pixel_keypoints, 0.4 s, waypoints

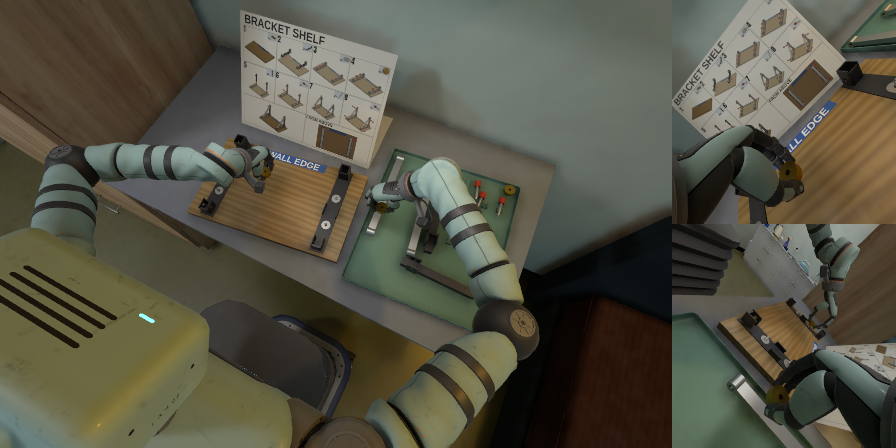R 111 -39 822, 4 37 93, -94 -30 17, 19, tips 13 23 104, 20 54 105, 5 55 105. L -182 -135 875, 5 37 93, -34 88 -33, 19, tips 13 -22 104, 20 -53 106, 5 -54 105. Base. Camera 833, -5 -38 -92

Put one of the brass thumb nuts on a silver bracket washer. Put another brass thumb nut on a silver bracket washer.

R544436500545474501536470499t501520493i498491497m500489496 L413379506424425507428414502t502481493i498510497m500510496 B498593501
